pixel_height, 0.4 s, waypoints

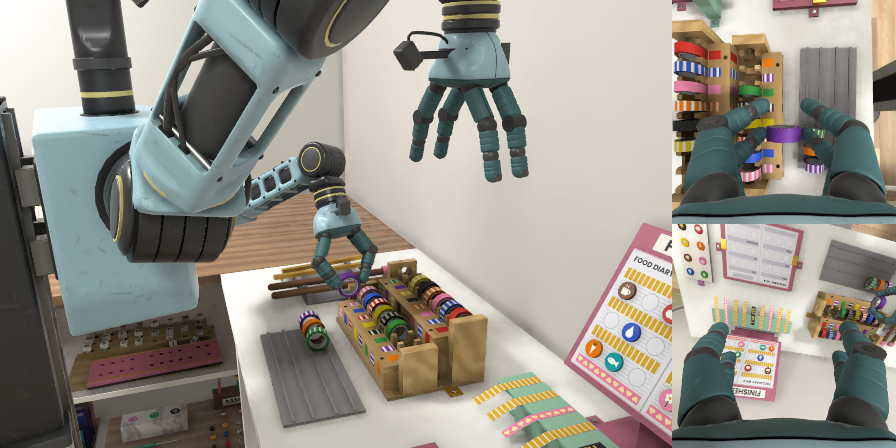R 142 116 604, 0 100 0, -47 0 88, 112, tips 19 -66 131, 19 66 131, -19 66 131, -19 -66 131. L 13 378 877, 20 86 -46, -96 8 -27, 31, tips 19 24 131, 19 -22 130, -19 -27 131, -19 27 131. Base. Camera 532, -1 30 95, 100 3 0

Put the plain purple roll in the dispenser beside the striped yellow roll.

R463157416 L406254165502499494501t500499500i500500500m500505499r500496499
